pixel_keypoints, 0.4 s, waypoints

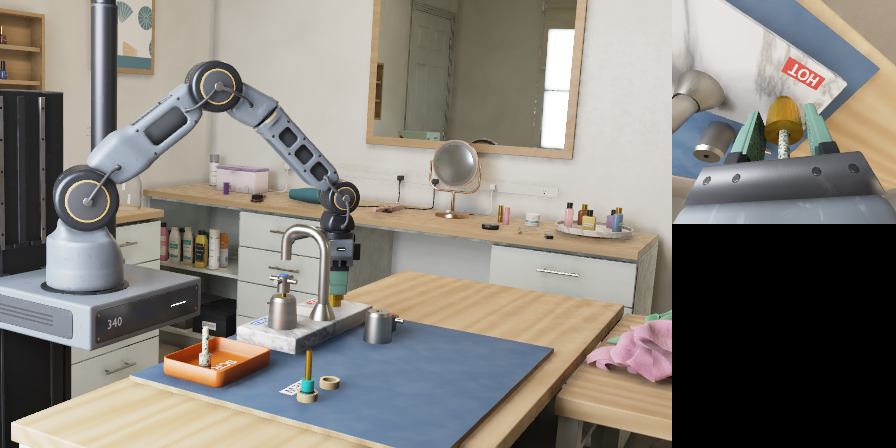R -2 129 1690, -5 99 15, -18 -16 97, 48. Base. Camera 470, 5 -99 -15

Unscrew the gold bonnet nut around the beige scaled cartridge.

R500506500488594504508586496 B500500500
